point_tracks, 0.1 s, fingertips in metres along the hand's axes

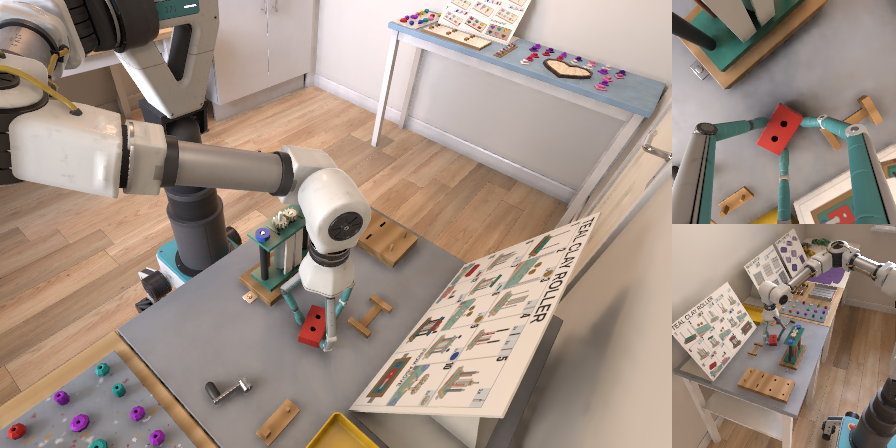R -30 187 701, -10 71 69, 95 27 -14, 53, tips 0 -33 199, 29 17 200, -28 17 199. Base. Camera 637, 10 -72 -69
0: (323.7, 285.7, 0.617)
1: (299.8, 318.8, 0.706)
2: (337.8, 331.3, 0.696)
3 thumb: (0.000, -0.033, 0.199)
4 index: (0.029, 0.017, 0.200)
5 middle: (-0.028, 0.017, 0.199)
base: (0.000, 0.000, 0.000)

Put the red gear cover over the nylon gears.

0: (324.1, 284.3, 0.615)
1: (305.3, 319.4, 0.702)
2: (332.7, 328.4, 0.694)
3 thumb: (0.000, -0.024, 0.197)
4 index: (0.019, 0.011, 0.196)
5 middle: (-0.020, 0.012, 0.197)
